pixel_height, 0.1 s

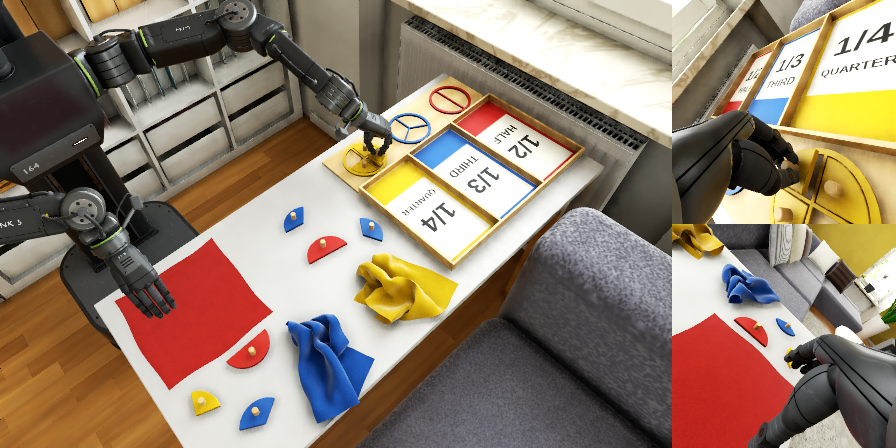R -379 796 428, 0 100 0, 68 0 -73, 81, tips 13 -10 103, 18 89 104, 3 90 105, -11 90 102, -24 88 86. L 62 883 855, 0 100 0, -100 0 -7, 3, tips 12 -31 105, 20 -46 105, 5 -47 106, -8 -36 47, -18 -35 42. Base. Camera 926, -4 81 58, 100 5 0

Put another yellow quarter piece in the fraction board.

R156288130500500500500 L376150043501499499497t501487495i498507497m500507497r500501501l500500500
